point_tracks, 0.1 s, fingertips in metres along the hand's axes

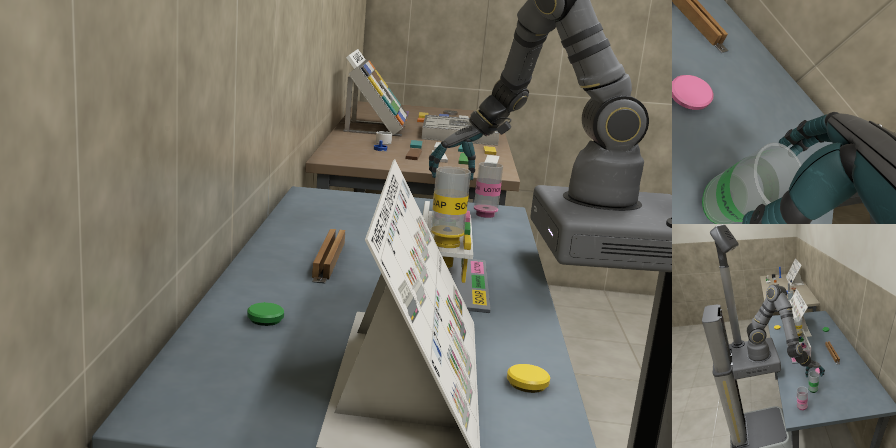R 265 -114 1875, -6 96 29, -99 -10 11, 67, tips 13 1 105, 20 80 106, 5 81 105. Base. Camera 539, 6 -96 -29
0: (457.6, 120.1, 1.841)
1: (471.6, 174.5, 1.870)
2: (432.7, 171.0, 1.880)
3 thumb: (0.013, 0.001, 0.105)
4 index: (0.020, 0.080, 0.106)
5 middle: (0.005, 0.081, 0.105)
base: (0.000, 0.000, 0.000)

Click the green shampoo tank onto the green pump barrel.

0: (457.7, 121.3, 1.841)
1: (470.1, 175.5, 1.871)
2: (434.3, 172.3, 1.880)
3 thumb: (0.013, 0.004, 0.105)
4 index: (0.020, 0.077, 0.105)
5 middle: (0.006, 0.076, 0.105)
